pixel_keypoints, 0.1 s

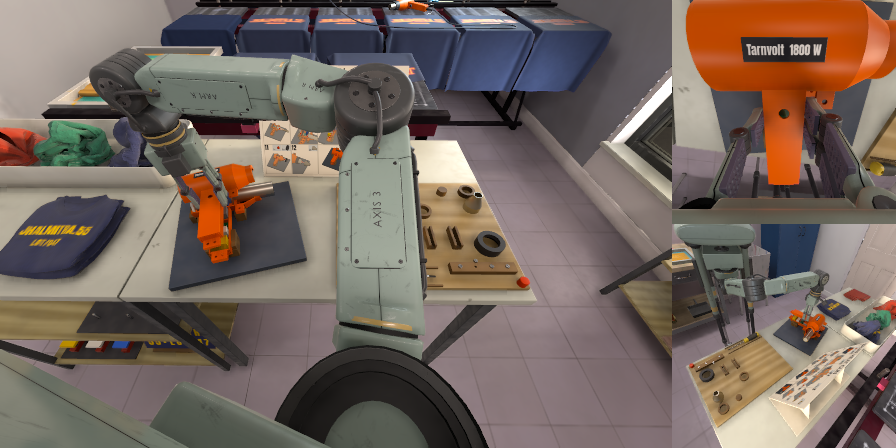R -280 -59 581, 10 62 78, 96 -27 9, 43. Base. Head 20 50. Camera 535, 0 -64 -77

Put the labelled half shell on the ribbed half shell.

R341401516361470516386460513 B500500500
